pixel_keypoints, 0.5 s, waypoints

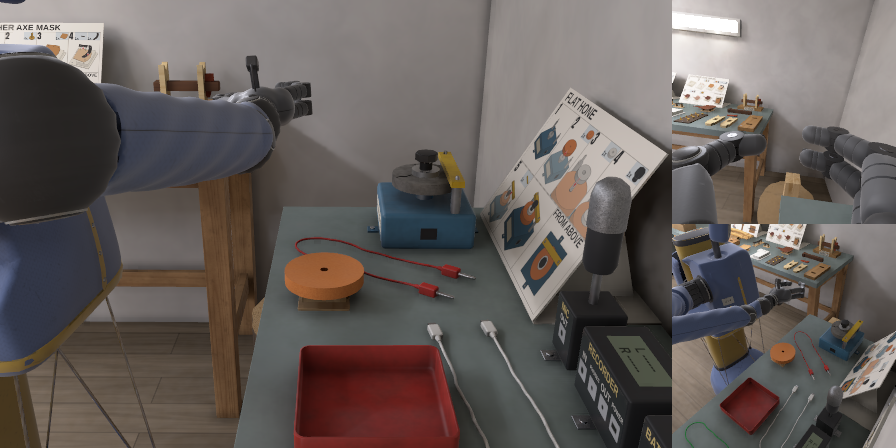R -127 -227 1235, -4 -32 94, 100 -7 2, 39, tips 0 -32 158, 15 30 160, -15 30 160. Base. Camera 538, 0 -92 -39

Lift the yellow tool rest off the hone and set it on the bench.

R424326498413311498443308498t500500500i500499500m500499500 B495532500
